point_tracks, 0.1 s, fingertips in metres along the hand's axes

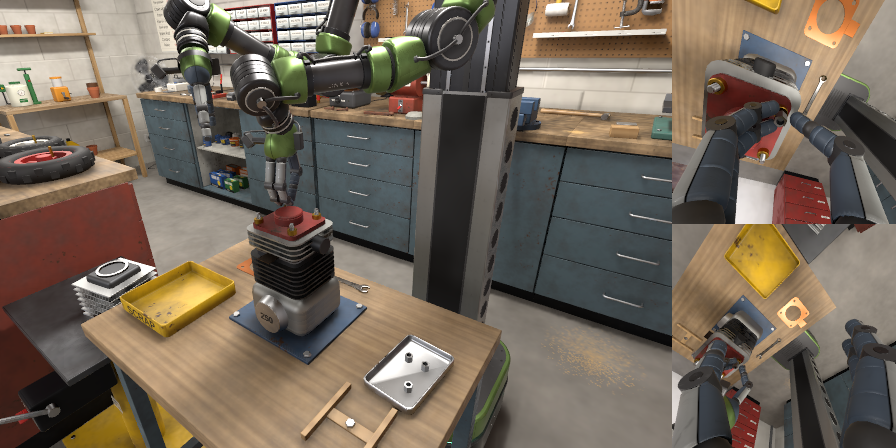R -276 -208 826, 4 90 44, -28 -41 87, 126, tips 0 -75 146, 12 74 147, -12 74 147. L -99 -56 792, 3 90 44, 37 -42 83, 12, tips 0 15 145, 12 -14 147, -12 -14 146. Base. Camera 549, -4 -90 -44
0: (194.9, 64.8, 0.773)
1: (205.6, 132.5, 0.763)
2: (205.9, 119.3, 0.889)
3 thumb: (0.000, -0.075, 0.146)
4 index: (0.012, 0.074, 0.147)
5 middle: (-0.012, 0.074, 0.147)
10: (281.3, 137.2, 0.740)
11: (290.4, 192.8, 0.806)
12: (283.0, 198.5, 0.779)
13 thumb: (0.000, 0.015, 0.145)
14 index: (0.012, -0.014, 0.147)
15 middle: (-0.012, -0.014, 0.146)
base: (0.000, 0.000, 0.000)

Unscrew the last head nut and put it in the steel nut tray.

0: (194.7, 64.9, 0.774)
1: (205.4, 132.6, 0.763)
2: (205.8, 119.4, 0.889)
10: (281.4, 136.9, 0.740)
11: (290.3, 193.2, 0.803)
12: (283.8, 197.5, 0.783)
13 thumb: (0.000, 0.012, 0.146)
14 index: (0.012, -0.009, 0.147)
15 middle: (-0.012, -0.010, 0.147)
